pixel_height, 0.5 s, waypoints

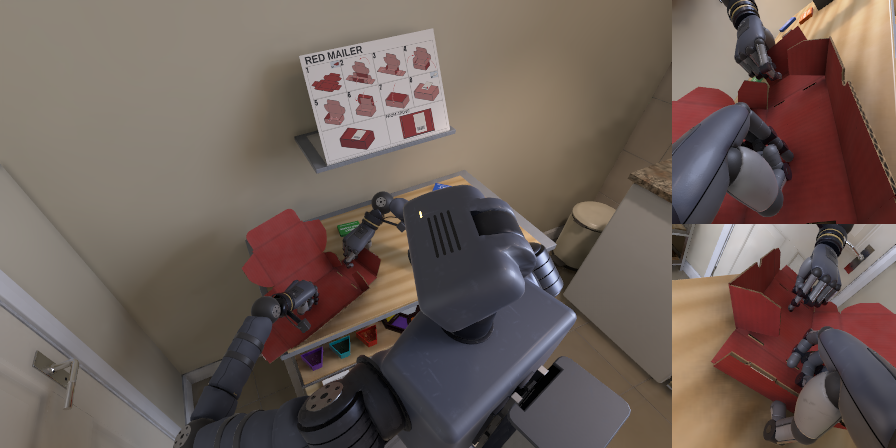R 6 904 761, -13 98 -12, -73 -18 -66, 26, tips 16 18 107, 16 75 108, 6 43 75, -10 40 66, -22 39 60. L -133 913 616, 15 96 24, -53 28 -80, 0, tips 21 -44 80, 16 -55 126, 6 -44 74, -10 -40 66, -22 -39 59. Base. Camera 940, -5 69 73, 100 7 0

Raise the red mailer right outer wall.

R346258092481500521499t500501499i500500500m500500500r500500500l500500500 L312306013497500501500t500500499i502512496m500500500r500500501l500500501 B500500500
